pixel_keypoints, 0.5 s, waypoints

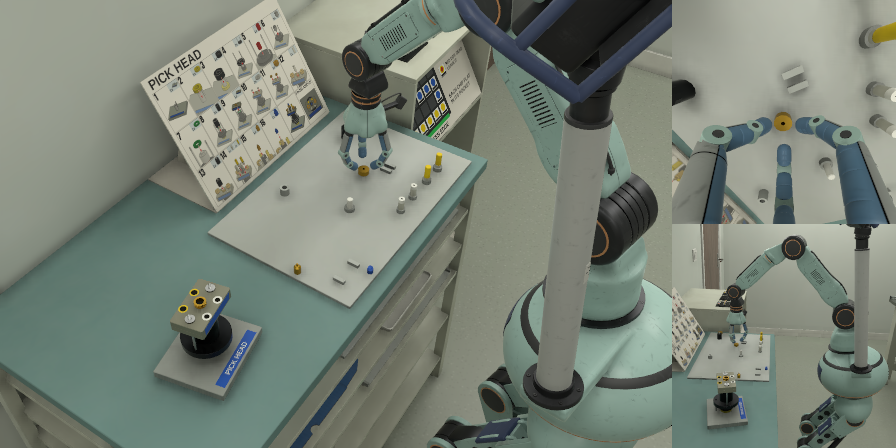R 59 -137 1548, 0 71 70, 6 70 -71, 32, tips 0 -24 146, 21 12 146, -20 12 147. Base. Camera 1041, 1 -71 -70

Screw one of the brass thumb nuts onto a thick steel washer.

R528348512526402513527429511t500500500i500500500m499499500 B500500500
